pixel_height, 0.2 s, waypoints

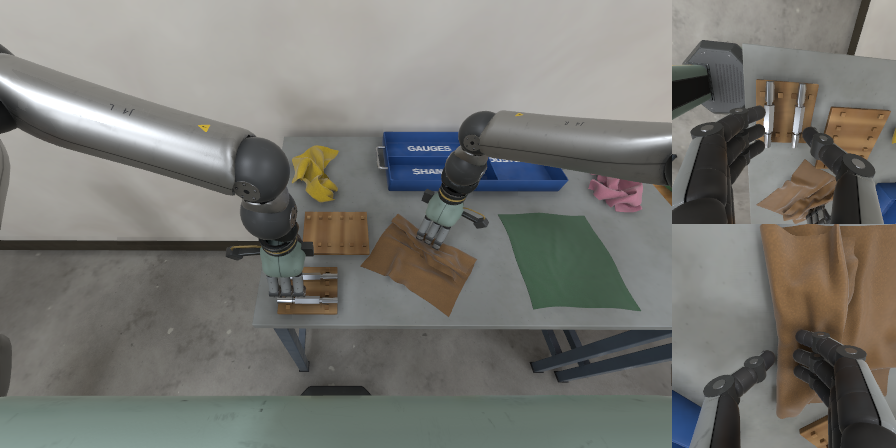R 256 633 418, -1 100 -4, -56 -4 -82, 20, tips 0 -20 145, 23 22 148, 0 18 146, -23 18 146. L -93 548 262, 0 100 7, -1 -7 100, 43, tips 0 31 145, 23 -30 147, 0 -30 147, -23 -30 147. Base. Head 0 54. Camera 668, 0 81 58, 100 0 0

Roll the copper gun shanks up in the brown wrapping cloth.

R430235033500500500501t500500499i500501501m500500500r500500500 L291273120500500500501t500500500i500500500m500500500r500500500 B500500500 E499500
